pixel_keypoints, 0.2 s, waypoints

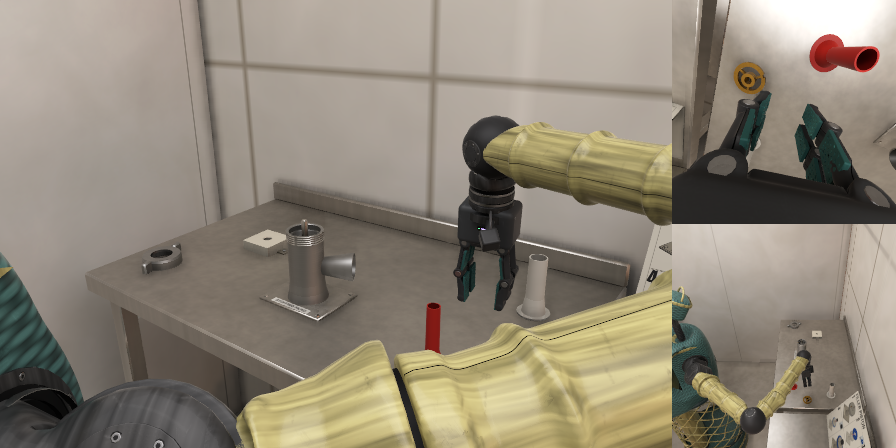R 231 100 911, 6 89 45, -86 -19 47, 44. Base. Camera 545, -3 -93 -36

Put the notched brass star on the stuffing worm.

R680514487695629479653613482 B500500500
